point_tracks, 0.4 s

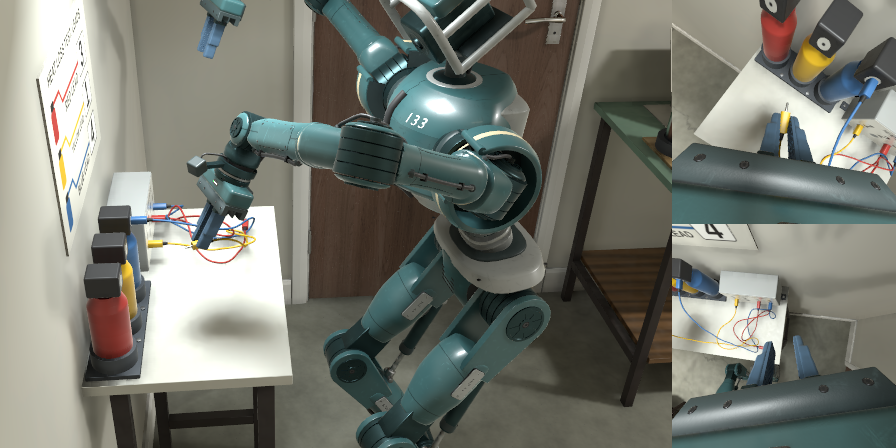R -267 -360 1685, -38 86 34, -44 -49 75, 27. L -232 26 1416, -45 85 27, -49 -49 72, 12. Base. Camera 966, 3 -84 -53
0: (224.8, -7.7, 1.643)
1: (209.2, 51.9, 1.667)
2: (201.8, 44.3, 1.702)
10: (229.9, 178.0, 1.383)
11: (197.4, 233.2, 1.428)
12: (204.2, 242.5, 1.405)
base: (0.000, 0.000, 0.000)

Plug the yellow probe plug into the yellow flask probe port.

0: (224.8, -7.7, 1.643)
1: (209.2, 51.9, 1.667)
2: (201.9, 44.3, 1.702)
10: (207.0, 180.7, 1.356)
11: (175.5, 232.9, 1.411)
12: (176.2, 239.4, 1.395)
